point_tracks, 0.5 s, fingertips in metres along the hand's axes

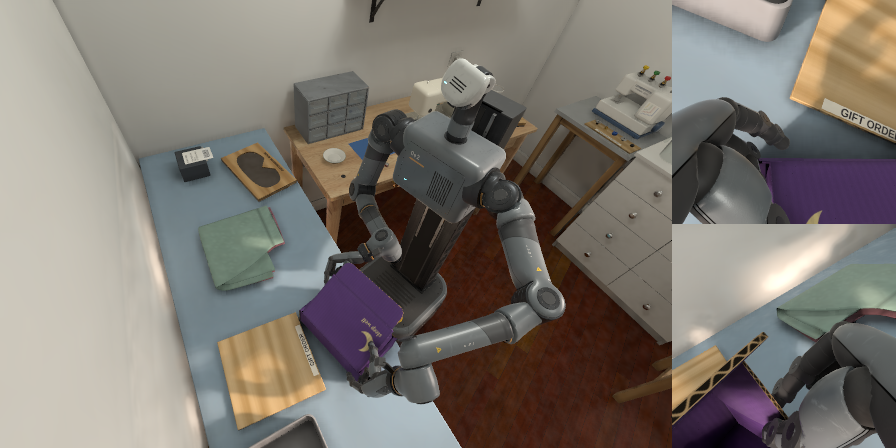R -17 192 1074, -39 92 -4, -90 -37 23, 1, tips 17 33 124, 24 56 125, 6 45 65, -13 42 58. L 71 379 928, -25 -28 93, 47 -87 -13, 62, tips 17 7 123, 28 -98 125, 6 -44 75, -13 -40 66. Base. Camera 1046, 6 -62 -78
0: (344.6, 248.8, 1.080)
1: (332.7, 285.0, 1.072)
2: (326.8, 282.3, 1.077)
3 thumb: (0.017, 0.033, 0.124)
4 index: (0.024, 0.056, 0.125)
5 middle: (0.006, 0.045, 0.065)
6 ring: (-0.013, 0.042, 0.058)
10: (377.3, 394.0, 0.817)
11: (368.2, 348.9, 0.922)
12: (354.0, 373.5, 0.933)
13 thumb: (0.017, 0.007, 0.123)
14 index: (0.028, -0.098, 0.125)
15 middle: (0.006, -0.044, 0.075)
16 ring: (-0.013, -0.040, 0.066)
base: (0.000, 0.000, 0.000)

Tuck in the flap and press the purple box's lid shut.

0: (344.6, 248.8, 1.080)
1: (333.7, 285.5, 1.071)
2: (325.7, 281.8, 1.078)
3 thumb: (0.017, 0.029, 0.124)
4 index: (0.025, 0.064, 0.125)
5 middle: (0.006, 0.044, 0.074)
6 ring: (-0.013, 0.040, 0.066)
10: (377.3, 394.0, 0.816)
11: (367.9, 349.5, 0.922)
12: (354.2, 373.1, 0.933)
13 thumb: (0.017, 0.005, 0.124)
14 index: (0.028, -0.097, 0.124)
16 ring: (-0.013, -0.040, 0.067)
